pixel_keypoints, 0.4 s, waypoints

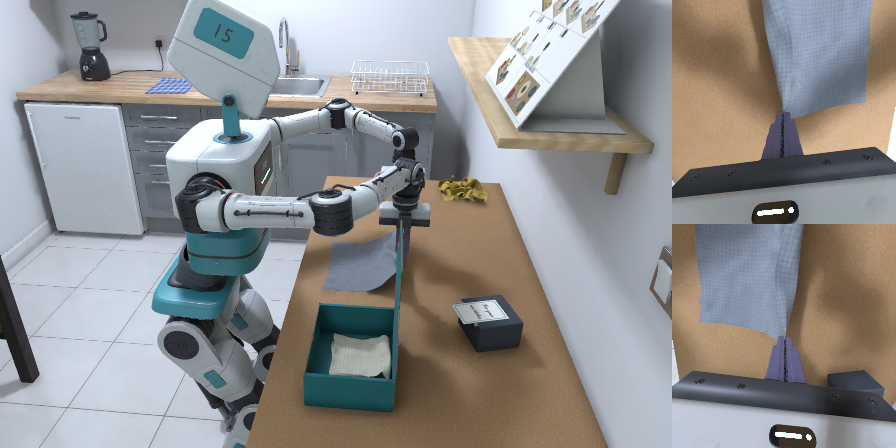R 175 99 1461, 0 88 47, 100 5 -8, 2. L 198 -14 1675, -1 88 47, -100 -5 8, 2. Base. Camera 1673, 0 -88 -47

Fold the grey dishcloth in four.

R558490501554549500559550501 L558434501554488501558488501 B500500500
